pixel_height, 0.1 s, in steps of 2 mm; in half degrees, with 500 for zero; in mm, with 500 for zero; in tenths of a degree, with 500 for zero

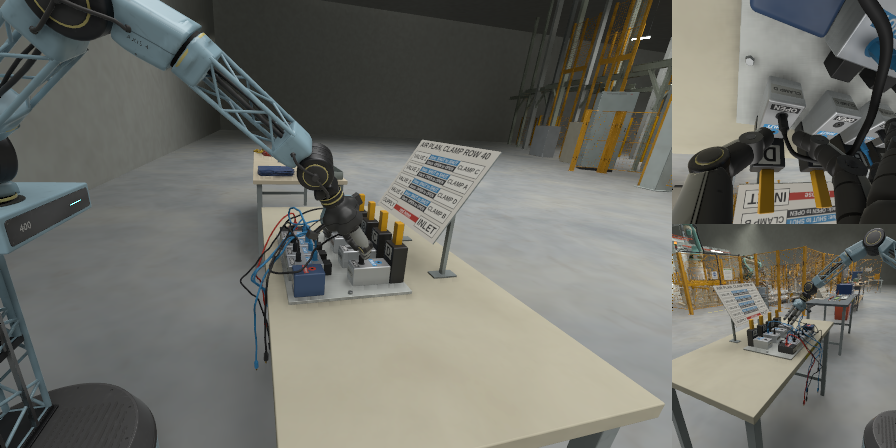R 81 333 780, 44 83 34, -50 -9 86, 23, tips 0 -25 176, 30 122 159, 0 21 177, -30 123 158. Base. Camera 1309, 2 32 95, 100 -5 0

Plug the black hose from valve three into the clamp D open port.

R354236508499500501509t500499500i500503497m500507501r500502499
